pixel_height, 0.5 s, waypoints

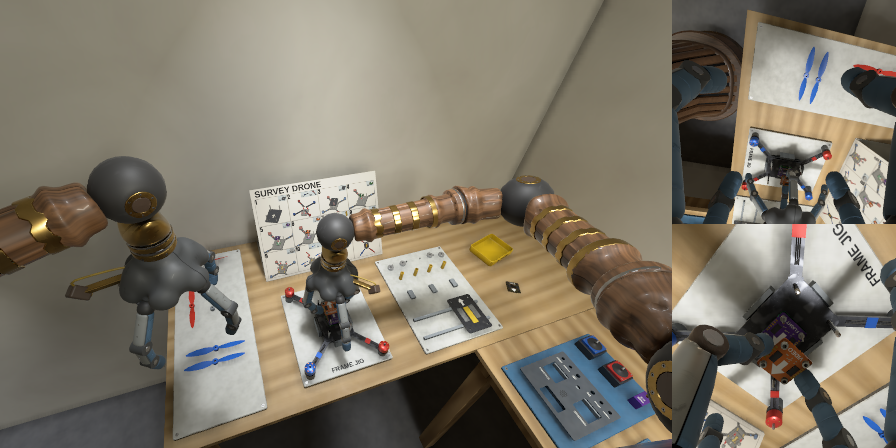R 29 760 495, 1 100 0, -94 1 -34, 38, tips 0 -28 179, 121 0 174, 0 29 178, -121 0 174. L -241 532 317, 0 100 0, -97 0 23, 150, tips 0 85 179, 85 0 179, 0 -85 179, -85 0 179. Base. Camera 852, 4 68 74, 100 -6 0

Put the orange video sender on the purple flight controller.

R334309077500500500485t500505498i501500500m500494497r500500500 L186314320500500500501t500500500i500500500m500500500r500500500 B500500500
